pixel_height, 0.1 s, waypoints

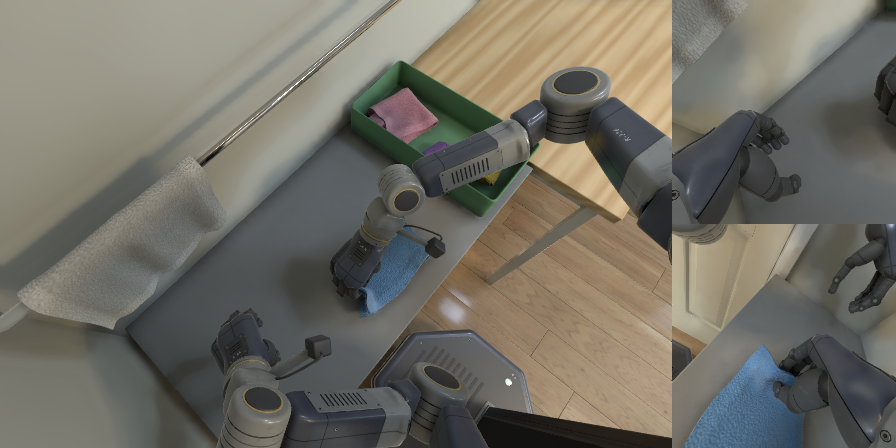R 30 732 178, 2 100 -10, -69 -5 -72, 3, tips 17 41 122, 21 60 126, 4 59 125, -13 54 122, -28 56 110. L -139 646 65, 8 99 6, 61 0 -79, 45, tips 15 -17 124, 21 -77 125, 4 -77 125, -12 -77 122, -28 -80 109. Camera 775, -2 92 40, 100 3 0

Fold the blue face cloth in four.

R366275065498500502497t500511496i500490497m500496499r500500500l500500500 L264338129500500500499t500500500i500500500m500499500r500500500l500500500
